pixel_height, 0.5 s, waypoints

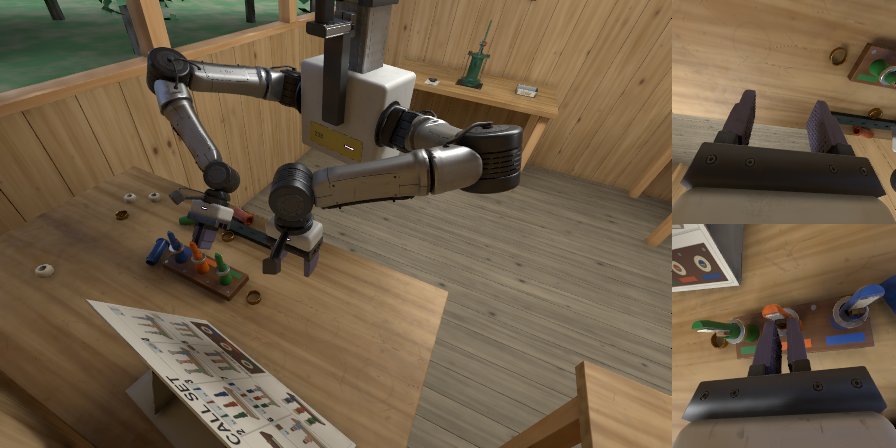R -302 592 559, -24 68 -69, -89 13 43, 11. L -53 492 428, 0 100 0, -90 0 44, 60. Base. Camera 692, 4 67 74, 100 -6 0

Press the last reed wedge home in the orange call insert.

R203248081507501514489 L295260200 B500500500
